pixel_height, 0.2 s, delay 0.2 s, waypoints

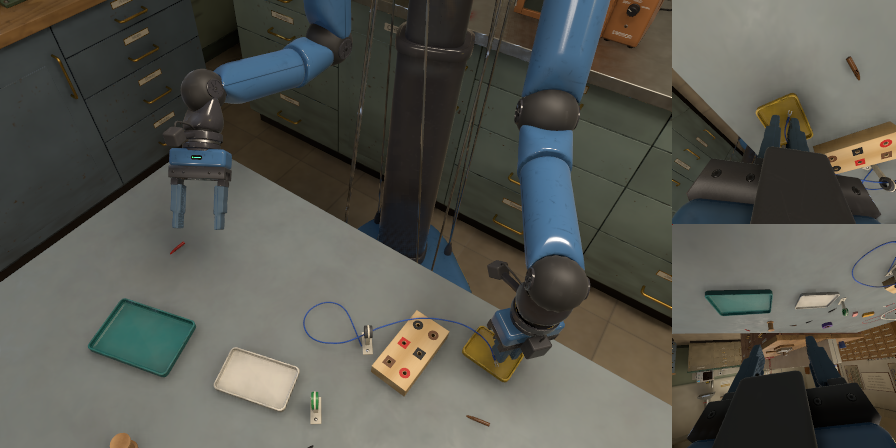R -236 647 549, -4 64 -76, 100 0 -5, 60. L 287 781 376, -3 100 5, -97 -2 -25, 14. Base. Camera 826, 0 77 64, 100 0 0

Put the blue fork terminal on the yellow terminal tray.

R198221179 L512334086458498507546 B500500500
